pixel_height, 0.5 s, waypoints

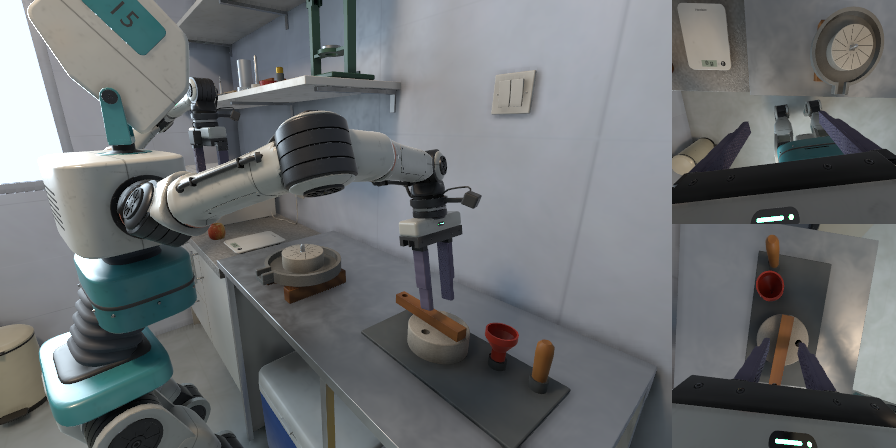R 195 340 568, 11 98 -17, -82 -1 -57, 53. L -353 173 918, 0 100 0, 72 0 -70, 128. Base. Camera 453, -1 30 95, 100 2 0

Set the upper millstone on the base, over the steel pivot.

R440304100500506499500 L214186280 B500500500
